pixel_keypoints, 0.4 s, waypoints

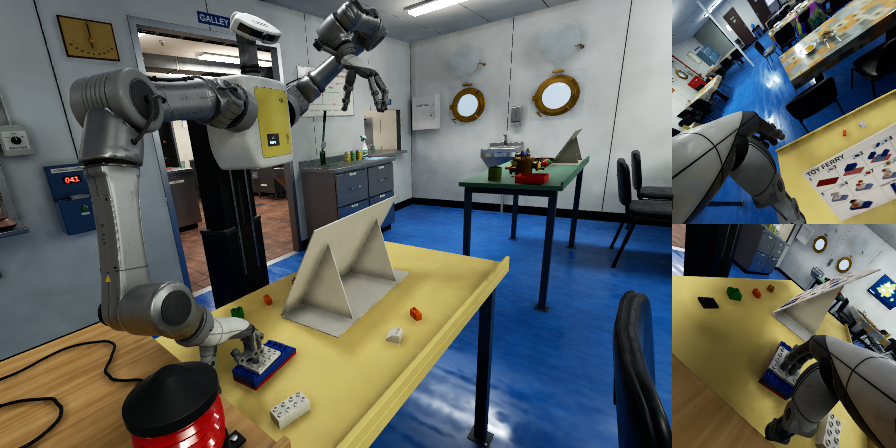R -196 284 643, 9 95 30, 53 -30 79, 77, tips 11 3 134, 26 96 135, 7 97 134, -11 44 71. L 75 -346 983, 0 94 34, -86 -17 48, 104, tips 9 10 133, 25 -112 135, 6 -113 135, -11 -113 131. Base. Camera 477, -8 -96 -27

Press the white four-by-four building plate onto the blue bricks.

R394621523383727512422680519t500500499i500505501m499505502r500500501 L525257498 B500500500
